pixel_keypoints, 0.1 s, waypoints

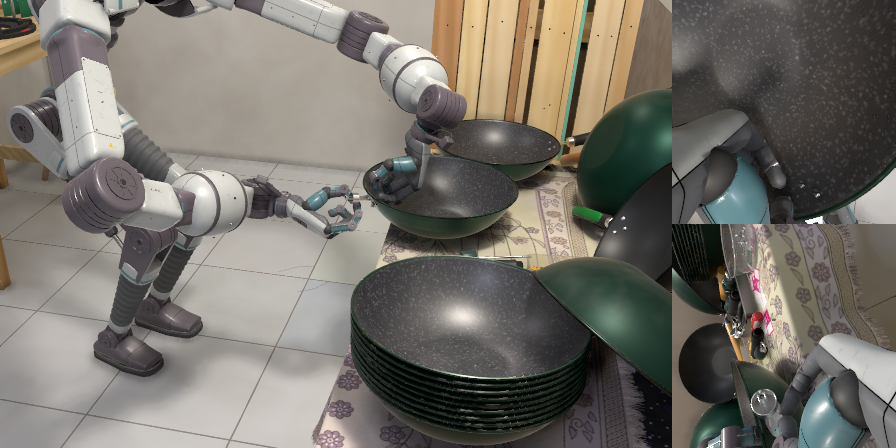R 53 -53 1673, 91 -40 3, 40 88 -26, 0, tips 24 46 133, 27 69 135, 9 56 78. L 87 -72 1676, -87 48 6, -35 -54 -76, 3, tips 24 -41 134, 27 -75 136, 8 -54 93. Base. Camera 1347, 2 -89 -46

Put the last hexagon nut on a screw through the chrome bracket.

R477495500t501504497i501496498m500499501 L580414500533447498537458501t500500500i500499500m500499500 B501499500
